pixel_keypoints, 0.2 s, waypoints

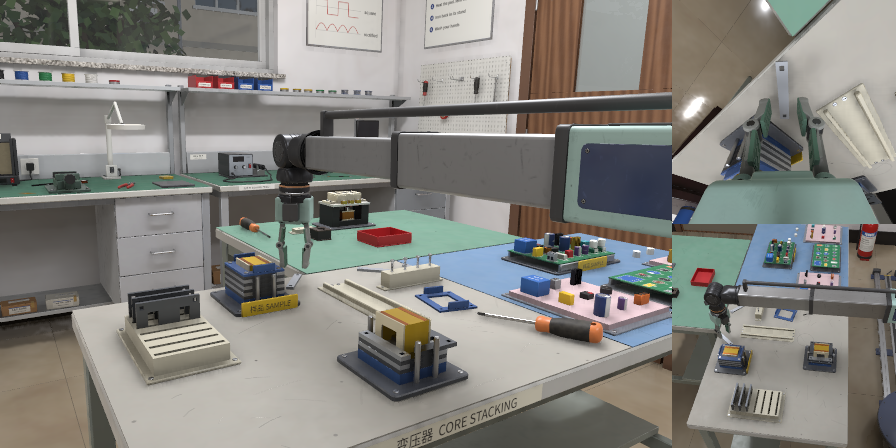R -87 76 1153, -1 98 19, 99 4 -12, 34. Base. Camera 343, 2 -98 -19

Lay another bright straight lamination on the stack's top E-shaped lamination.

R458489505 B500500500
